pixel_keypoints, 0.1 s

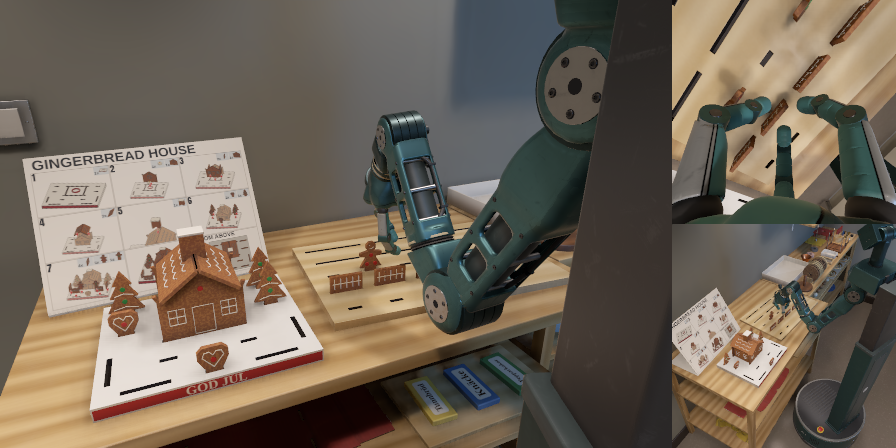R 125 31 883, 25 84 48, 48 32 -82, 34, tips 0 -25 153, 22 13 152, -22 13 152. Base. Camera 448, -2 -93 -36

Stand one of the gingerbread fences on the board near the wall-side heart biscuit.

R572451515581522514597538506t500500500i500500500m500500500 B500500500
